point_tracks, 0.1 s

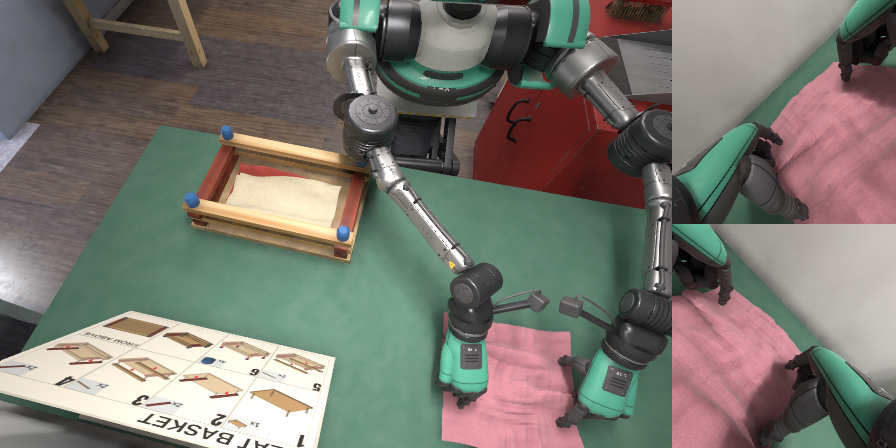R 223 275 645, -1 47 88, 1 88 -47, 65, tips 15 -10 124, 15 98 126, 7 44 74, -10 40 66, -21 39 59. L 410 304 633, -1 48 88, 33 -82 46, 63, tips 15 8 124, 15 -98 125, 6 -43 74, -9 -40 66, -21 -39 60. Base. Camera 1511, 1 -48 -88
0: (480.8, 364.8, 0.540)
1: (452.2, 348.2, 0.665)
2: (460.1, 398.4, 0.625)
3: (0.015, -0.010, 0.124)
4: (0.015, 0.098, 0.126)
5: (0.007, 0.044, 0.074)
6: (-0.010, 0.040, 0.066)
7: (-0.021, 0.039, 0.059)
10: (608.3, 386.5, 0.528)
11: (563.1, 368.1, 0.652)
12: (561.4, 416.4, 0.613)
13: (0.015, 0.008, 0.124)
14: (0.015, -0.098, 0.125)
15: (0.006, -0.043, 0.074)
16: (-0.009, -0.040, 0.066)
17: (-0.021, -0.039, 0.060)
base: (0.000, 0.000, 0.000)

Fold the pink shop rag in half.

0: (480.3, 365.8, 0.541)
1: (453.2, 357.4, 0.660)
2: (458.1, 389.2, 0.634)
3: (0.015, 0.016, 0.127)
4: (0.015, 0.077, 0.128)
5: (0.007, 0.044, 0.071)
6: (-0.010, 0.040, 0.063)
7: (-0.021, 0.039, 0.057)
10: (607.4, 387.6, 0.529)
11: (562.5, 369.9, 0.652)
12: (560.8, 415.8, 0.616)
13: (0.014, 0.002, 0.125)
14: (0.015, -0.099, 0.125)
15: (0.006, -0.043, 0.075)
16: (-0.010, -0.040, 0.066)
